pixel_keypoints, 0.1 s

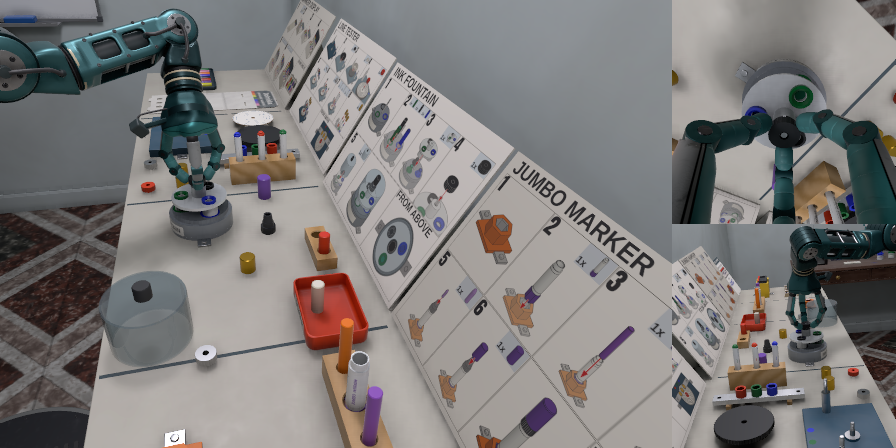R -254 -85 870, -4 83 55, -33 -53 78, 28, tips 0 -22 151, 19 11 151, -19 11 151. Camera 1361, 4 -83 -55

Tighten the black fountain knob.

R352335500367437504353420498t500497500i502501500m498501500
